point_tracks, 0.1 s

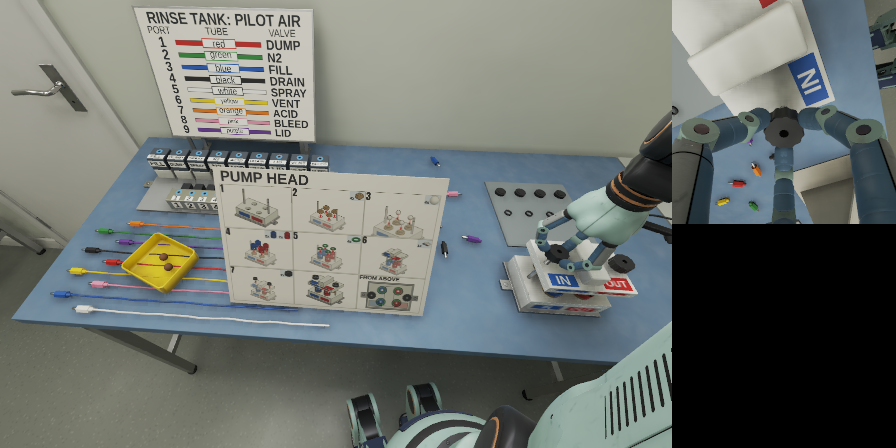R 420 51 528, -1 60 80, -86 41 -31, 30, tips 0 -22 147, 19 11 146, -21 12 146. Base. Head -10 53. Camera 610, 0 -60 -80
0: (610.6, 209.3, 0.432)
1: (568.1, 244.6, 0.536)
2: (551.8, 256.2, 0.520)
3: (0.000, -0.022, 0.147)
4: (0.019, 0.011, 0.146)
5: (-0.021, 0.012, 0.146)
base: (0.000, 0.000, 0.000)
head: (-0.176, 0.926)

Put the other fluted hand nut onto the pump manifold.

0: (610.3, 210.1, 0.433)
1: (565.5, 246.9, 0.535)
2: (554.3, 254.9, 0.524)
3: (0.000, -0.015, 0.144)
4: (0.010, 0.006, 0.142)
5: (-0.013, 0.007, 0.143)
